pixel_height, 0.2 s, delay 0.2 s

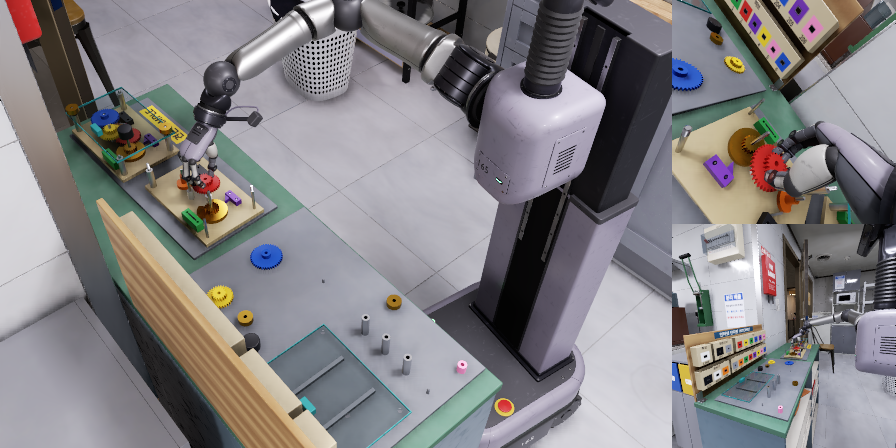R -267 973 1021, 4 100 -3, -65 0 -76, 16, tips 12 23 104, 20 52 106, 5 52 105, -8 36 47. Base. Camera 1054, 0 74 68, 100 0 0

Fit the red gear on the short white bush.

R206188051500500500485t502512497i500494498m500496498r500500500 B500500500
